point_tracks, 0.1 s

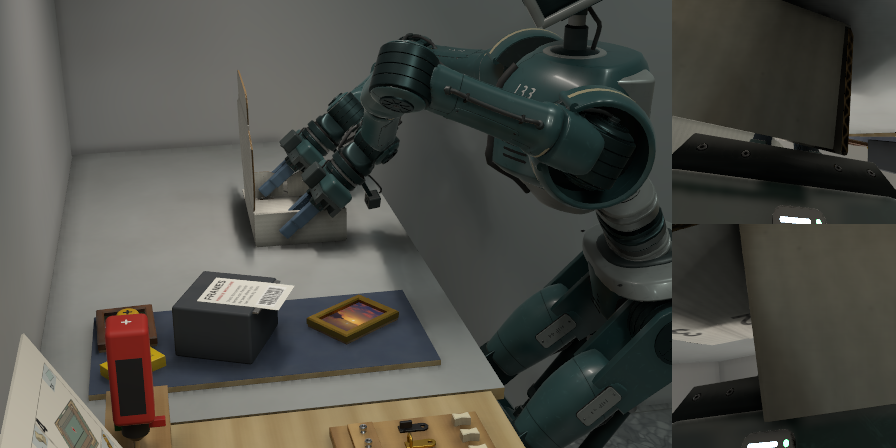R -132 -68 1989, -73 67 10, 21 36 -91, 2. L -83 3 1791, -72 67 16, 17 40 -90, 23. Base. Camera 1505, -1 -93 -38
0: (311.6, 143.6, 1.977)
1: (264.1, 184.9, 1.999)
2: (265.8, 188.8, 1.978)
10: (337.2, 177.0, 1.772)
11: (287.6, 230.2, 1.771)
12: (284.3, 220.0, 1.810)
base: (0.000, 0.000, 0.000)

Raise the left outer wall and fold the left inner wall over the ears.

0: (311.6, 147.3, 1.980)
1: (264.4, 188.8, 2.002)
2: (265.9, 192.3, 1.984)
10: (334.9, 175.8, 1.770)
11: (286.9, 229.9, 1.770)
12: (283.8, 222.6, 1.800)
